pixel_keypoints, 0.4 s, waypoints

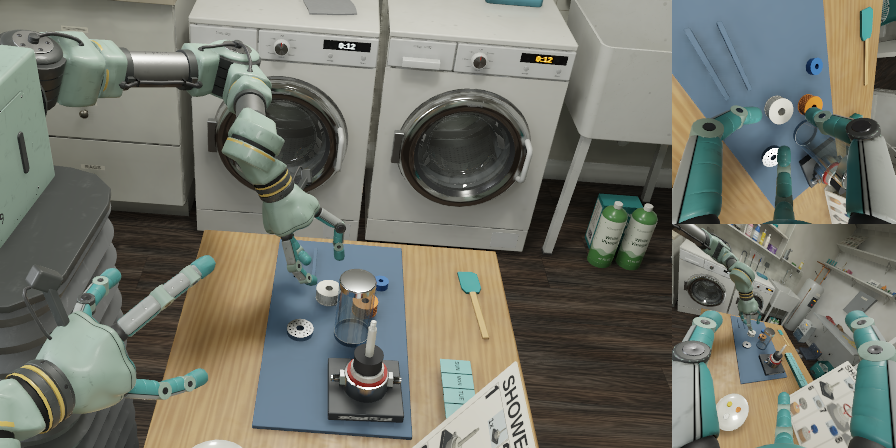R -173 88 800, 51 -37 77, 85 36 -39, 142, tips 0 -82 147, 71 41 147, -71 41 147. L -30 64 1294, 40 77 49, 90 -43 -6, 57, tips 0 36 147, 32 -18 147, -31 -18 147. Camera 899, 7 -80 -59

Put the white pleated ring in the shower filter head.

R243715500275581500394675500 L497512514513593529472599515t500500500i499501500m500500500
